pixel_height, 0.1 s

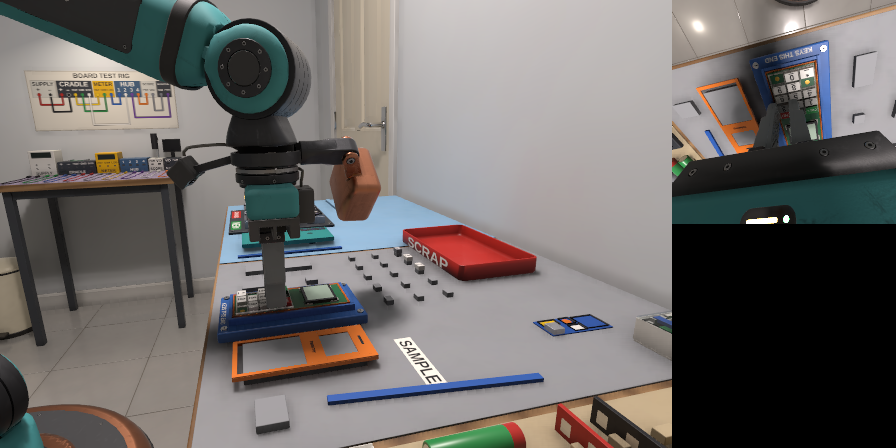R -71 172 400, 0 100 0, -23 0 97, 14. Camera 211, -1 24 97, 100 2 0

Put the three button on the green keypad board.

R273291038500500500506
